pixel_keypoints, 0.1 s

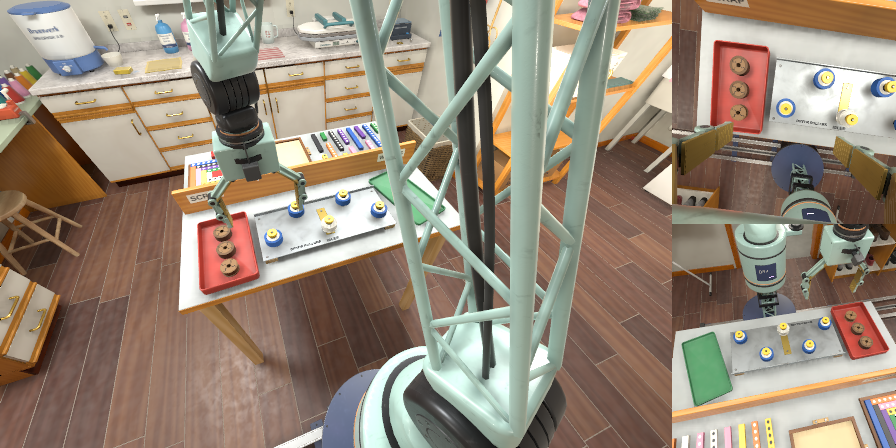R -190 -24 705, 0 65 76, 94 -25 22, 176. Camera 707, 0 -65 -76

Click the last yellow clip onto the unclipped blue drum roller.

done
